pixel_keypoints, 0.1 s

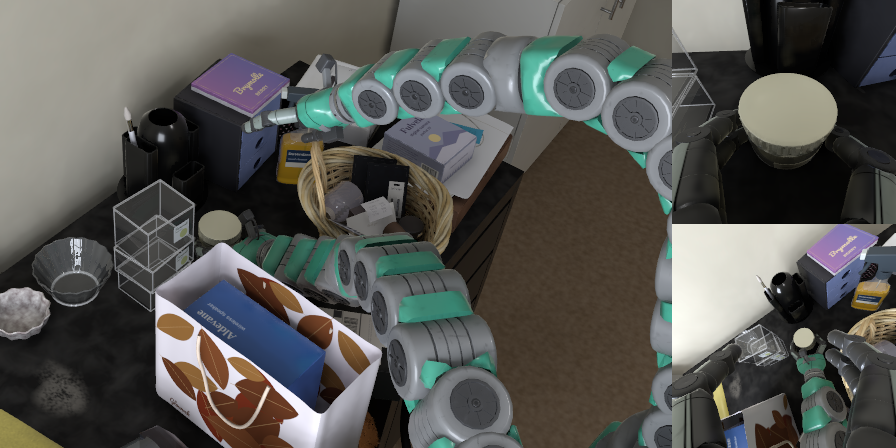R -86 -148 1436, -66 15 74, 74 -2 67, 95, tips 0 -57 145, 12 56 146, -12 56 147. L -214 33 1705, -67 -15 73, 71 -41 57, 70, tips 0 46 145, 12 -41 147, -12 -41 147. Camera 1244, 13 -72 -69

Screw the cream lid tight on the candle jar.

R494328500413354499473359501t500499500i500500500m500499500 L423543500400513498368539503t500482498i500516497m500516498
